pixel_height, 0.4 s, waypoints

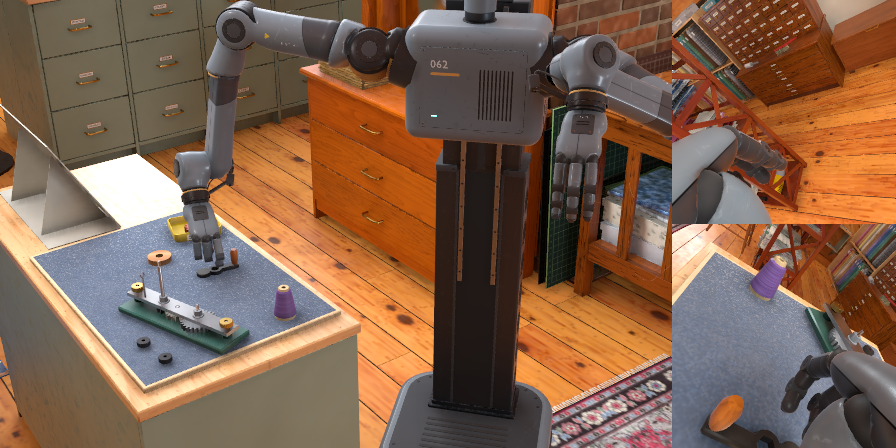R -316 1052 1897, 0 100 0, 25 0 -97, 28, tips 17 16 108, 27 77 109, 6 44 75, -13 41 67. L 352 659 1374, 1 100 0, 28 0 96, 96, tips 17 13 122, 29 -106 123, 6 -107 125, -18 -107 121. Base. Camera 1094, -1 45 89, 100 3 0

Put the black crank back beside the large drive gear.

R213273010500500500501t500500500i500501500m500500500r500500500 L566195435 B500500500
